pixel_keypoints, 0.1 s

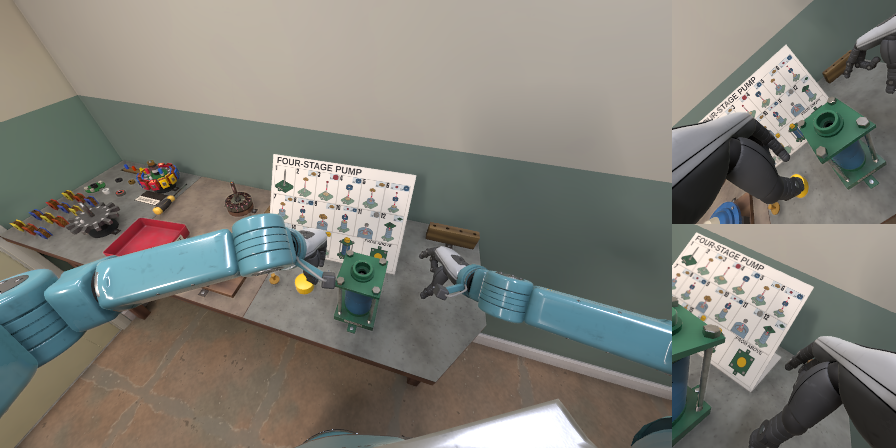R 219 124 634, -31 49 81, 15 -82 55, 62, tips 15 -5 124, 15 99 125, 6 43 74. L -38 96 530, 7 71 70, -26 69 -67, 15, tips 15 -26 125, 15 -68 126, 7 -44 74. Base. Camera 683, 0 -70 -72

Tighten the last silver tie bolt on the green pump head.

R620545500587598497586549503t500500500i500500500m500500500 L493514533493580534496563525t500500500i500500500m500500500 B500500500
